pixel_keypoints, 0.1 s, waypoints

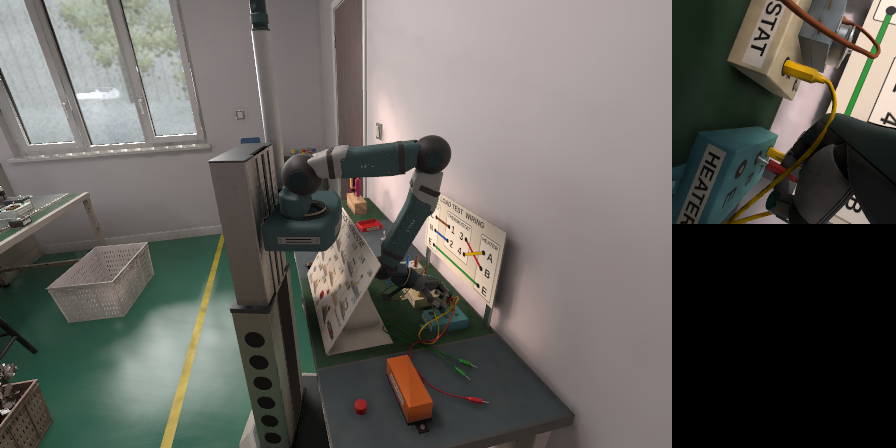R 346 250 963, 62 66 -41, 71 -26 66, 0, tips 17 36 106, 19 55 107, 7 45 62. Base. Camera 1491, -4 -91 -40

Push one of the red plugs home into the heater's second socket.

R584579500611625500614621500t502510495i502491495m500500500 B500500500
